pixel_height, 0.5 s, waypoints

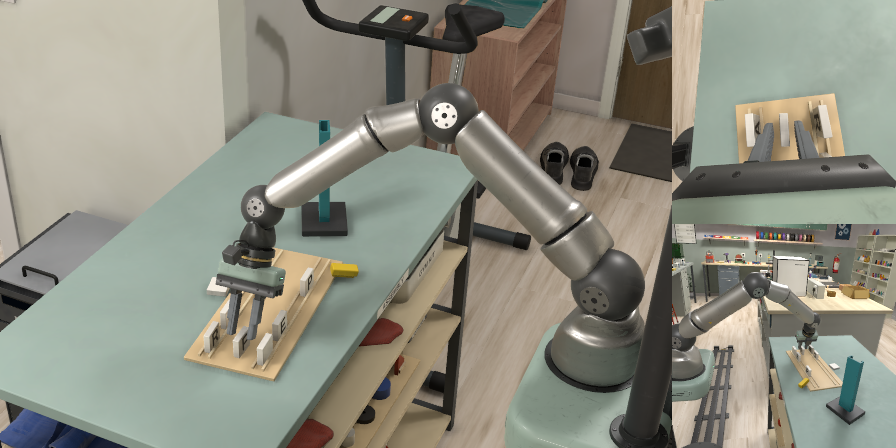R -154 1139 1428, -16 89 -42, -94 0 35, 28. Base. Camera 1192, 1 54 84, 100 -1 0

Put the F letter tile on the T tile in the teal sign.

R241332046500500500500 B500500500
